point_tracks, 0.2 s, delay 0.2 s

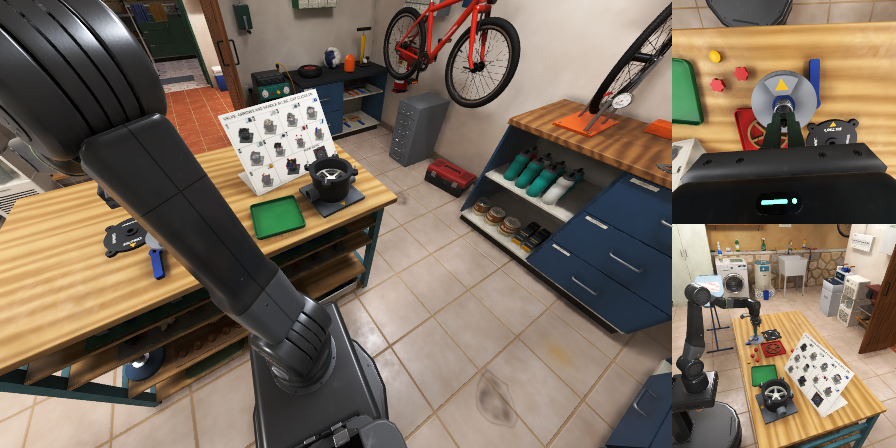R -478 -20 599, -1 67 74, -83 40 -37, 8. Base. Camera 586, 0 -67 -74
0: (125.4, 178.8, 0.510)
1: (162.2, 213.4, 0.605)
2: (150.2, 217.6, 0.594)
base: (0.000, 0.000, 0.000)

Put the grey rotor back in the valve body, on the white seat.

0: (168.0, 156.2, 0.524)
1: (196.1, 193.9, 0.617)
2: (188.3, 196.6, 0.610)
